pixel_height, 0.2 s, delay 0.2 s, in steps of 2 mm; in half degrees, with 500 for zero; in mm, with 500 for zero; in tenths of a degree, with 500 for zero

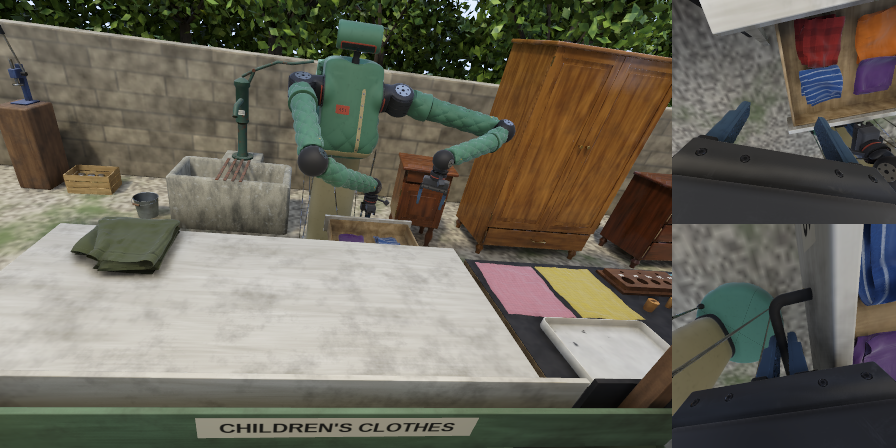R 269 855 1584, 0 100 -5, 9 -5 -99, 12. L 502 621 1398, -4 100 -1, -94 -4 34, 90. Base. Camera 1565, 6 48 87, 99 -12 0

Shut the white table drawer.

R367227355489500499489 L428203472 B500500500
